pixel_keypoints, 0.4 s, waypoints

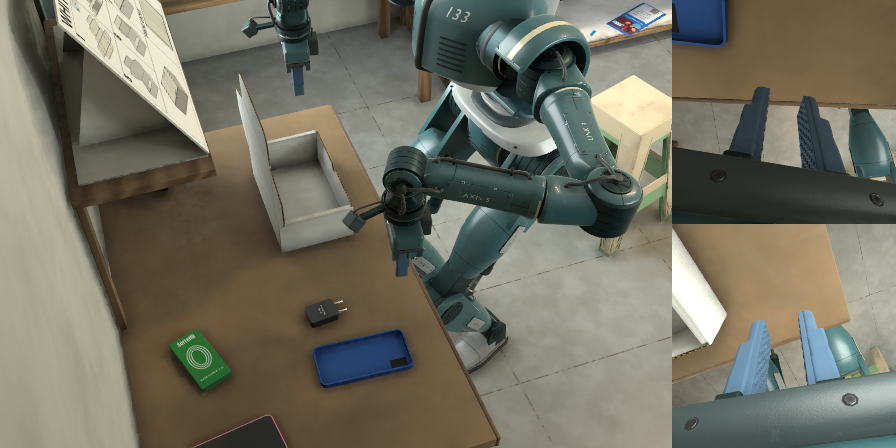R -77 -284 1696, 3 67 74, -14 -73 67, 24. L 107 64 1400, 2 68 73, -13 -73 68, 24. Base. Camera 1184, -3 -68 -74

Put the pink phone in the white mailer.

R457217500463301500460281500 L565482500560540500565570500 B507563403
